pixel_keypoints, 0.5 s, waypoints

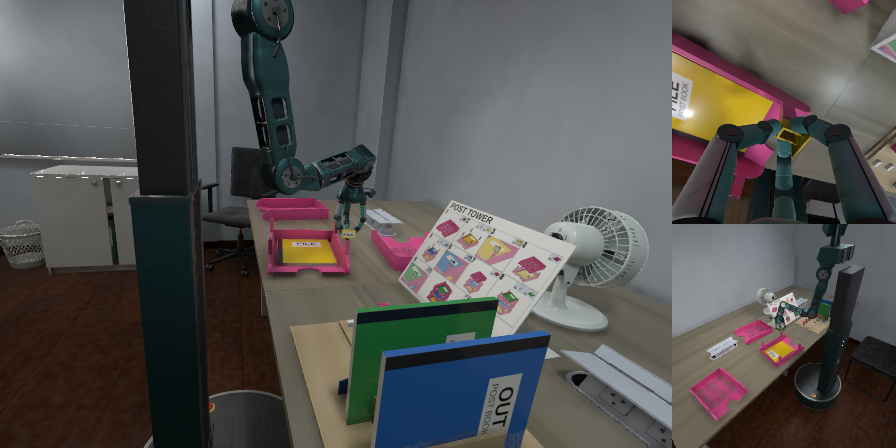R 37 18 1125, -12 97 21, 16 22 -96, 14, tips 0 -13 151, 14 8 152, -15 9 153. Base. Camera 1211, 7 -96 -27

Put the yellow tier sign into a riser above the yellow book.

R515457507509510498510512510t500503499i487492493m514492493 B500500500
